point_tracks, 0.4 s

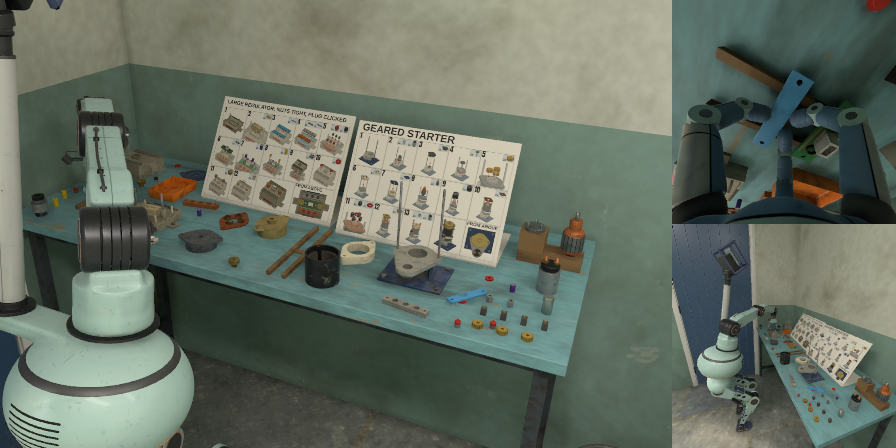R -658 -78 1886, -1 90 44, 42 -39 82, 22, tips 0 -24 133, 12 9 132, -15 10 131. Base. Camera 783, 1 -90 -44
0: (98.7, 156.1, 1.834)
1: (99.4, 198.4, 1.869)
2: (109.8, 193.2, 1.904)
3: (0.000, -0.024, 0.133)
4: (0.012, 0.009, 0.132)
5: (-0.015, 0.010, 0.131)
base: (0.000, 0.000, 0.000)

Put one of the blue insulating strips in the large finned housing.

0: (97.5, 151.4, 1.818)
1: (100.6, 193.3, 1.859)
2: (106.7, 189.8, 1.882)
3: (0.000, -0.020, 0.131)
4: (0.010, 0.005, 0.130)
5: (-0.014, 0.008, 0.131)
